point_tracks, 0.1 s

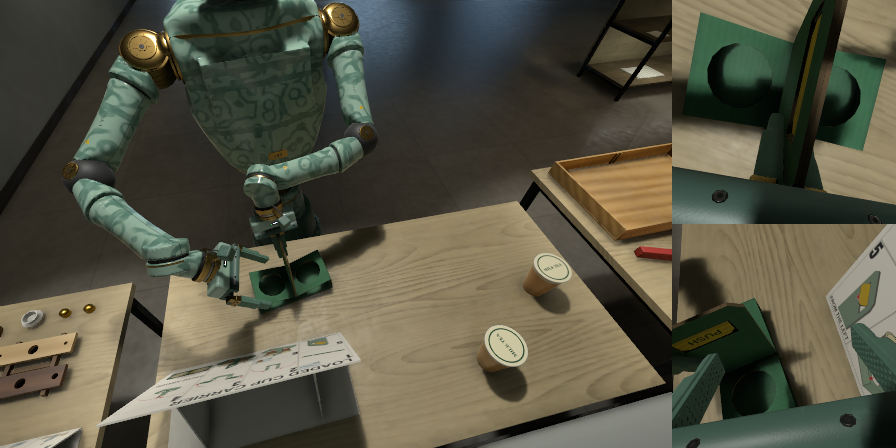R -166 130 720, 73 33 60, 18 75 -63, 110. L -148 77 859, 14 84 52, -92 30 -23, 4. Base. Camera 826, -1 -64 -77
0: (212.4, 267.0, 0.648)
1: (261.8, 256.5, 0.761)
2: (263.8, 305.6, 0.679)
10: (270.2, 213.5, 0.797)
11: (277.1, 252.4, 0.856)
12: (285.4, 249.6, 0.862)
base: (0.000, 0.000, 0.000)

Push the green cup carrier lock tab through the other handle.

0: (212.3, 267.0, 0.648)
1: (261.8, 256.5, 0.761)
2: (263.8, 305.6, 0.679)
10: (270.8, 212.7, 0.795)
11: (277.3, 251.7, 0.854)
12: (286.3, 248.7, 0.860)
